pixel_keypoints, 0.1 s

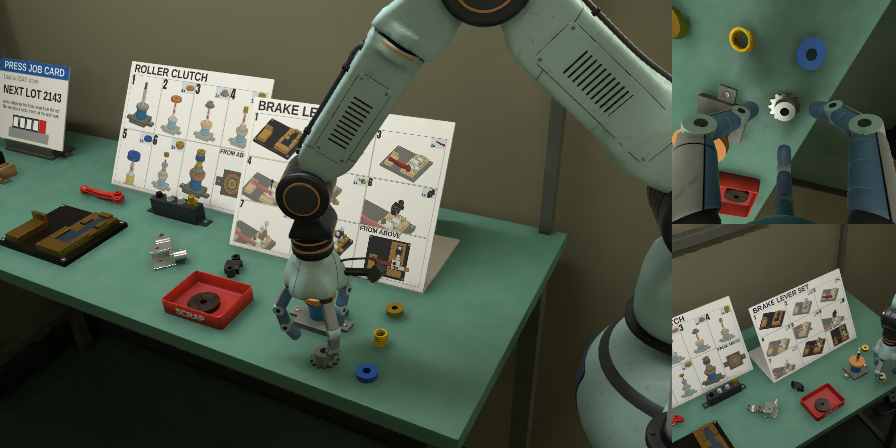R -22 165 1030, 7 86 51, -63 43 -65, 64, tips 0 -40 147, 34 20 146, -34 20 146. Base. Camera 714, -7 -86 -50

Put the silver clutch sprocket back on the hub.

R479572506502647504469688507t500500500i500500500m500500500 B500500500
